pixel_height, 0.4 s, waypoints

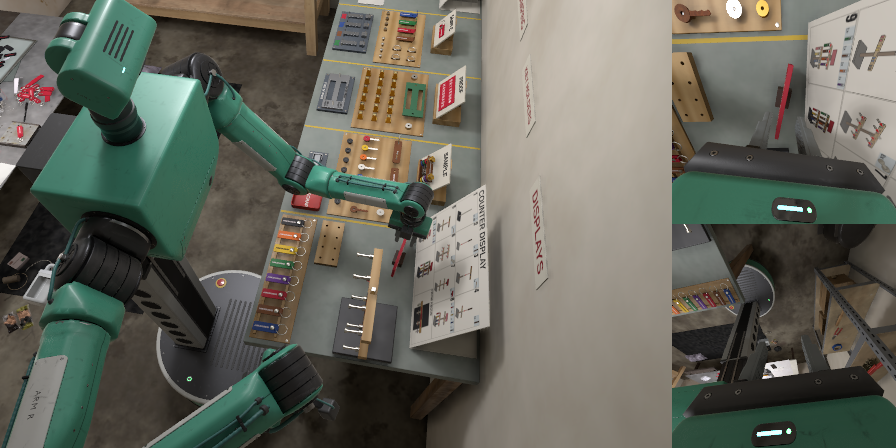R -135 841 158, -37 93 6, -17 0 -99, 50. L 214 1165 657, -1 100 0, 93 1 -37, 34. Base. Camera 1299, 1 85 52, 100 -1 0

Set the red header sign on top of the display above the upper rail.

R255394458 L400250063500500499500 B500500500
